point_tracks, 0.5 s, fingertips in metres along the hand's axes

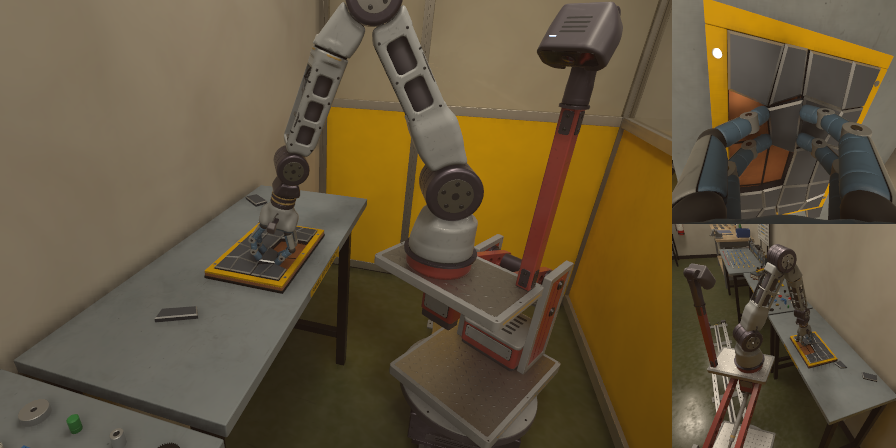R -168 79 1012, -26 85 46, -96 -28 -3, 31, tips 18 -22 146, 18 25 146, -18 22 146, -18 -22 145. Base. Camera 546, 2 -90 -43
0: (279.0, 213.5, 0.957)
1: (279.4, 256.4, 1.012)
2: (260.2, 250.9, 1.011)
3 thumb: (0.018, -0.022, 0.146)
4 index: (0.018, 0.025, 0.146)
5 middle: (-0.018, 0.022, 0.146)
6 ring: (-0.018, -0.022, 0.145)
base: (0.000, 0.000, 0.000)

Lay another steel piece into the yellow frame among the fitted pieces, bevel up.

0: (279.0, 213.6, 0.957)
1: (280.7, 256.8, 1.013)
2: (259.0, 250.6, 1.011)
3 thumb: (0.018, -0.027, 0.146)
4 index: (0.018, 0.028, 0.146)
5 middle: (-0.018, 0.025, 0.146)
6 ring: (-0.018, -0.025, 0.145)
